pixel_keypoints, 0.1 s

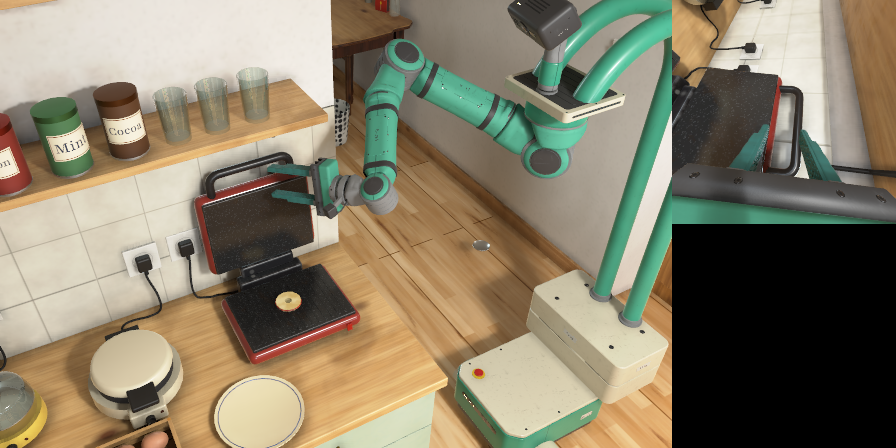R -144 -103 1543, -87 -14 47, -11 -88 -47, 56. Camera 1225, -3 -78 -62

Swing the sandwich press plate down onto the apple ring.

R477434500437440498433402497
